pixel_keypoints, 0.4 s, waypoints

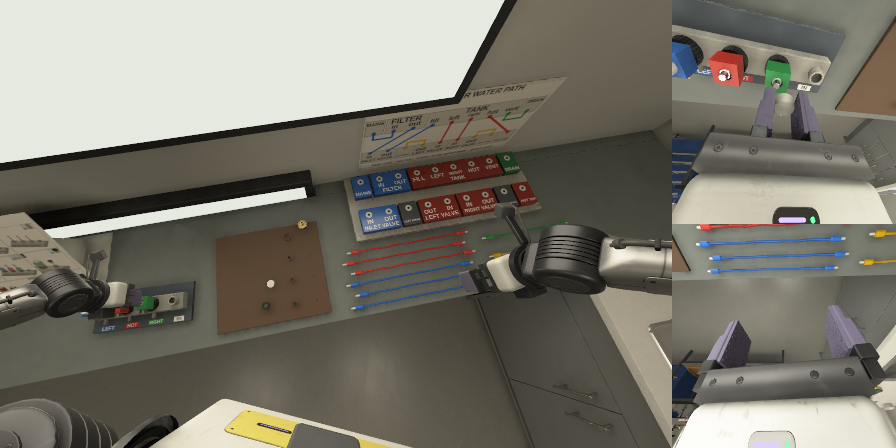R 307 98 505, -4 29 96, 94 -30 13, 94. L -543 199 665, 1 36 93, 99 -13 5, 23. Base. Head 12 69. Camera 837, 0 -36 -93

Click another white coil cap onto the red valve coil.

R700559500627586500676557500 L223612515273617512266619513 B500500500
